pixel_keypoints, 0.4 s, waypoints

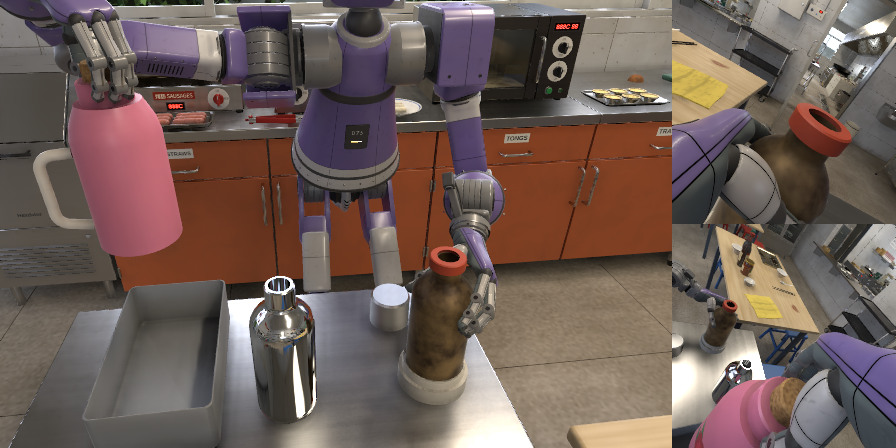R -283 -170 591, 0 87 50, 84 27 -47, 54, tips 15 13 124, 21 83 125, 4 82 126, -13 75 122. L 153 118 726, -72 67 -20, -58 -41 71, 89, tips 16 5 125, 21 -101 125, 4 -98 126, -13 -99 121. Base. Camera 633, 0 -86 -50

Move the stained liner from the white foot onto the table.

R242133499254286494284295506t504545485i499470493m500482496r500500500 L654527493580585486625634501t498476502i499520503m500510500r501506501 B500500500
